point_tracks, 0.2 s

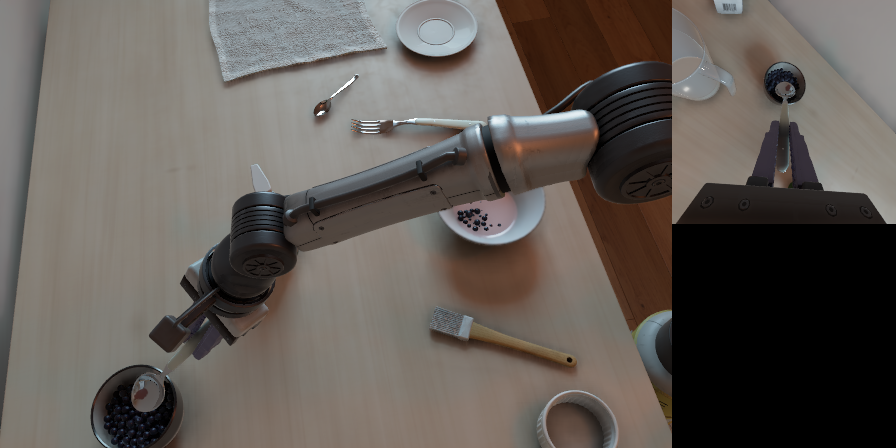R -158 132 681, -41 51 75, -65 -74 15, 14. Camera 828, -7 -48 -88
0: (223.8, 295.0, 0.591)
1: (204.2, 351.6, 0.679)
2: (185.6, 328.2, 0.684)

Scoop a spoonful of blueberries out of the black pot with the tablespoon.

0: (200.5, 298.1, 0.579)
1: (186.0, 346.9, 0.672)
2: (174.2, 333.7, 0.675)
